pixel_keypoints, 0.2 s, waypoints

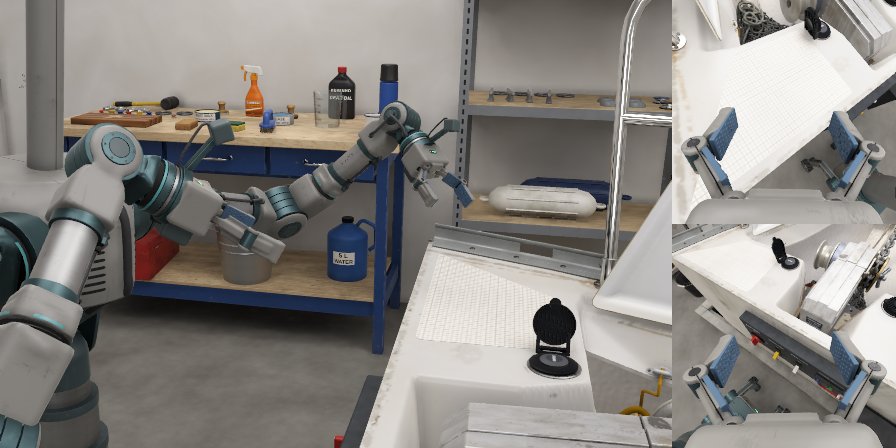R -88 19 977, 76 40 51, 41 30 -86, 96. L 221 -38 1505, 42 79 -46, -75 1 -67, 96. Base. Camera 1209, 1 -96 -29

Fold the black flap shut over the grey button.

R345461499413501500445545500 L607421471617498473650502481 B500500500
